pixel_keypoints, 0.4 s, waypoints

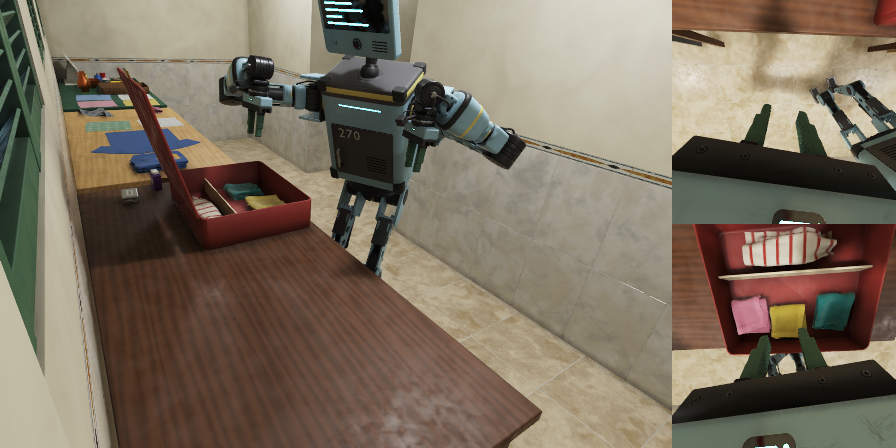R -280 -318 1363, -17 92 37, -67 -38 64, 40. L 227 -173 1172, -13 89 43, -36 -45 82, 36. Base. Camera 654, 6 -89 -45

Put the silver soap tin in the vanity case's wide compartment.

R421307501423364501414358501 L584351501570407500580416500 B476429562
